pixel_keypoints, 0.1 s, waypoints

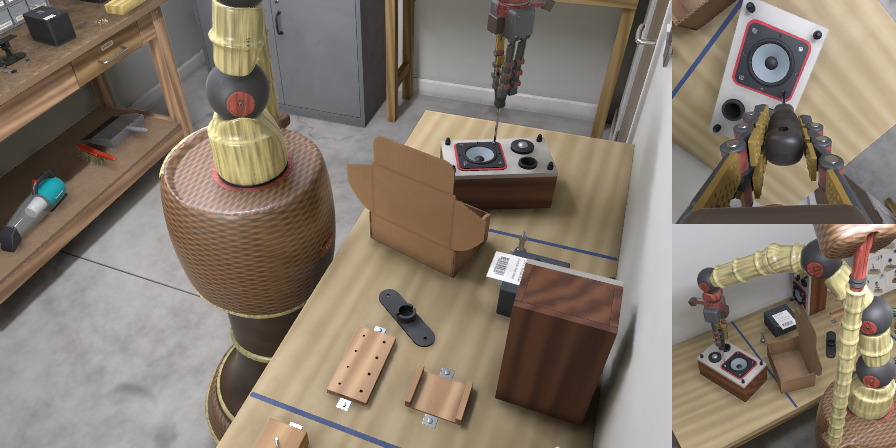R 371 -312 1316, 6 75 66, -36 -60 72, 29. Base. Camera 935, -7 -75 -66

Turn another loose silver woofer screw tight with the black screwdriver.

R672211499670295501659283497 B501501499
